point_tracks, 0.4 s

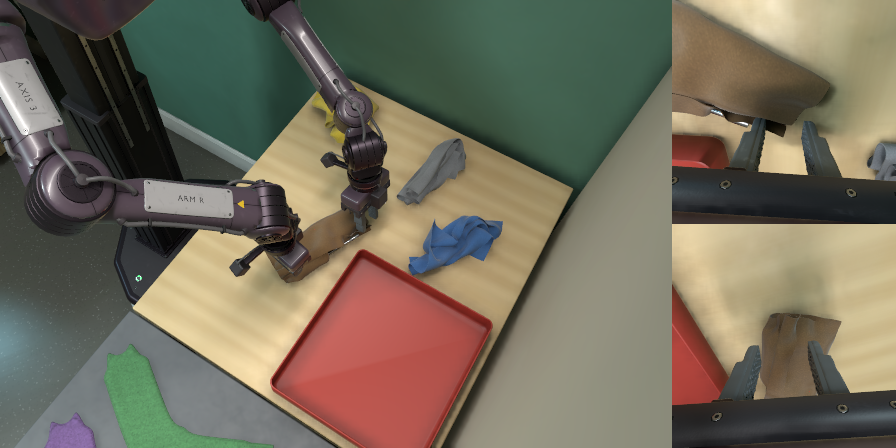R -98 75 1194, 5 37 93, -74 -61 29, 45. L 68 -9 1301, 8 63 77, 61 -64 46, 35. Base. Camera 1957, 2 -48 -88
0: (277.7, 239.6, 1.083)
1: (297.8, 270.8, 1.185)
2: (274.7, 250.3, 1.203)
10: (364.2, 181.1, 1.208)
11: (373.6, 210.8, 1.314)
12: (358.8, 226.8, 1.289)
base: (0.000, 0.000, 0.000)

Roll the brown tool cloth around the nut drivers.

0: (271.8, 241.4, 1.091)
1: (289.5, 272.1, 1.193)
2: (272.4, 251.9, 1.211)
10: (365.5, 182.9, 1.205)
11: (375.0, 212.3, 1.311)
12: (360.2, 228.5, 1.286)
